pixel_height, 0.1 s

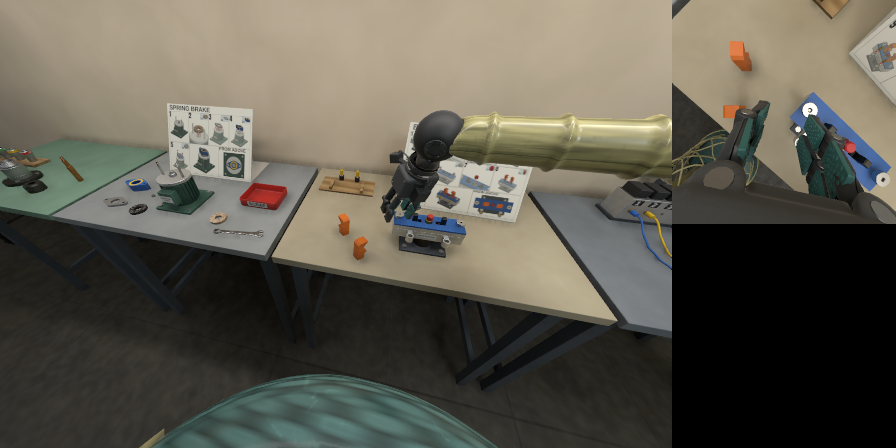R 165 376 475, -10 96 28, 97 3 24, 48. Base. Camera 532, 0 67 74, 100 0 0

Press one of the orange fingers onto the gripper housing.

R377217145508482502500 B500500500
